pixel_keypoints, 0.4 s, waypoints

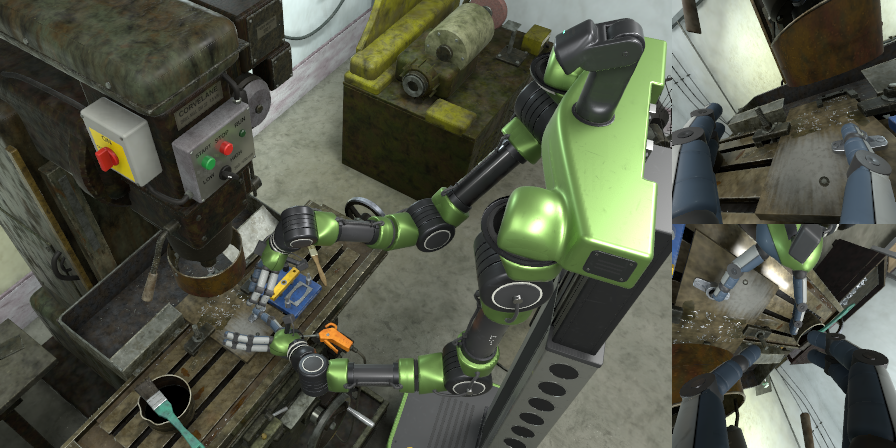R -193 165 1375, -45 84 30, 21 42 -88, 51, tips 0 -35 145, 12 34 147, -12 33 146. L -229 253 1455, -91 -33 24, 35 -31 89, 126, tips 0 75 146, 12 -74 147, -12 -74 147. Base. Camera 1355, 1 -64 -77

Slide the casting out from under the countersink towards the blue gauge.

R429553515417595531432625543t500500500i500500500m500500500 L465688492435640493408681492t500504498 B500500500
